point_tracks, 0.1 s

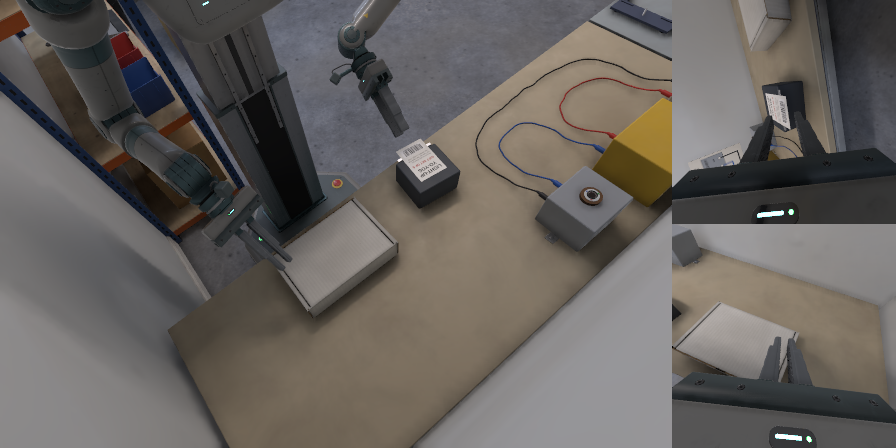R -115 80 856, 68 68 29, -61 74 -30, 12. L 166 -245 1031, 49 87 2, -12 4 99, 40. Base. Camera 908, -14 -48 -87
0: (239.7, 222.2, 0.821)
1: (286.3, 254.5, 0.861)
2: (276.6, 265.9, 0.851)
10: (376.7, 87.2, 1.029)
11: (396.0, 131.3, 1.061)
12: (402.5, 124.9, 1.002)
base: (0.000, 0.000, 0.000)

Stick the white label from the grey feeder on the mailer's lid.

0: (239.7, 222.3, 0.821)
1: (286.4, 254.5, 0.861)
2: (276.7, 266.0, 0.851)
10: (378.8, 90.8, 1.028)
11: (398.1, 134.9, 1.060)
12: (404.7, 128.6, 1.001)
